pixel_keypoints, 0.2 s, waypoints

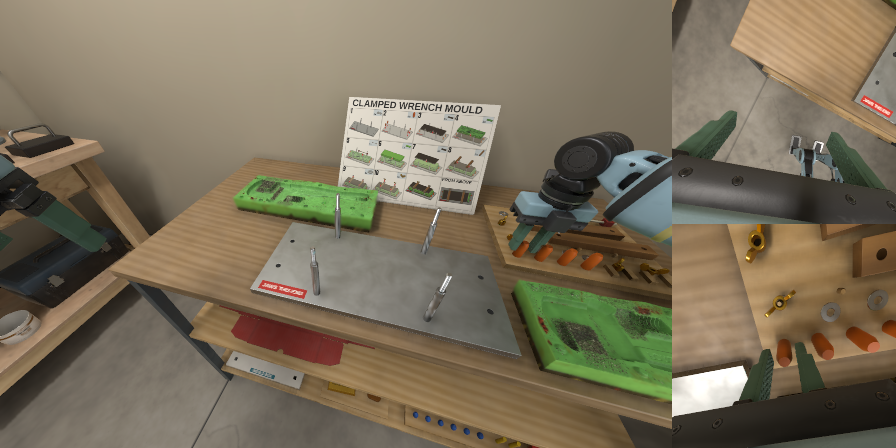R 422 48 503, 0 77 64, 97 15 -18, 28. L -363 20 276, -1 61 79, 100 0 1, 110. Base. Head 0 40. Camera 410, 0 -77 -64

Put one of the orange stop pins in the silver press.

R719464499681529495690531505 L099399499259521497155522500
